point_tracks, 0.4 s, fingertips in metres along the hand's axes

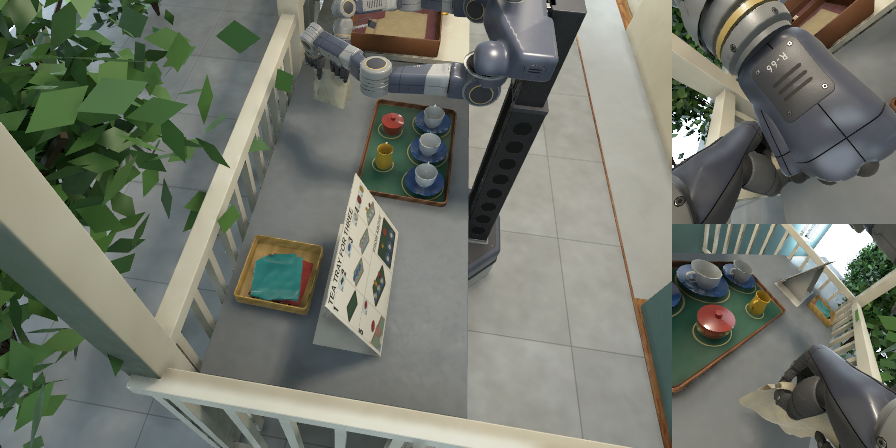R 33 -538 1724, -3 55 84, -3 84 -55, 0, tips 16 39 123, 16 55 124, 7 45 63, -10 43 56, -22 42 51. L -61 -554 1737, -3 65 76, -4 76 -65, 0, tips 16 -40 123, 17 -55 123, 7 -45 63, -11 -43 56, -22 -42 51. Base. Camera 1270, 0 -57 -82
0: (345.4, 49.6, 1.624)
1: (343.9, 75.6, 1.729)
2: (343.9, 79.2, 1.718)
3 thumb: (0.016, 0.039, 0.123)
4 index: (0.016, 0.055, 0.124)
5 middle: (0.007, 0.045, 0.063)
6 ring: (-0.010, 0.043, 0.056)
7 little: (-0.022, 0.042, 0.051)
10: (318.6, 43.8, 1.645)
11: (318.3, 75.6, 1.730)
12: (318.7, 72.7, 1.743)
13 thumb: (0.016, -0.040, 0.123)
14 index: (0.017, -0.055, 0.123)
15 middle: (0.007, -0.045, 0.063)
16 ring: (-0.011, -0.043, 0.056)
17 little: (-0.022, -0.042, 0.051)
base: (0.000, 0.000, 0.000)

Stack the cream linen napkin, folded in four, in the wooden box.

0: (345.8, 40.6, 1.595)
1: (344.3, 67.7, 1.701)
2: (344.2, 71.3, 1.690)
3 thumb: (0.016, 0.045, 0.121)
4 index: (0.017, 0.050, 0.123)
6 ring: (-0.010, 0.043, 0.055)
7 little: (-0.021, 0.042, 0.051)
10: (318.4, 35.1, 1.617)
11: (318.2, 67.9, 1.702)
12: (318.5, 64.9, 1.715)
13 thumb: (0.016, -0.043, 0.121)
14 index: (0.017, -0.051, 0.122)
15 middle: (0.007, -0.045, 0.064)
16 ring: (-0.010, -0.043, 0.056)
17 little: (-0.021, -0.042, 0.051)
